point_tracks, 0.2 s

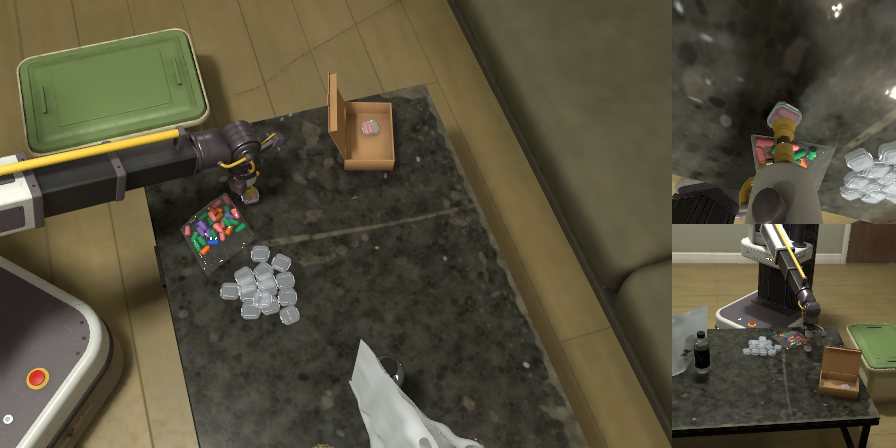R -188 -71 1532, -1 45 89, 86 46 -22, 40. Camera 1359, 4 -46 -89
0: (242.8, 161.2, 1.425)
1: (236.9, 184.3, 1.538)
2: (260.0, 196.6, 1.525)

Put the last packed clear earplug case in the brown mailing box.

0: (244.9, 162.9, 1.435)
1: (237.7, 186.3, 1.547)
2: (260.7, 198.7, 1.535)
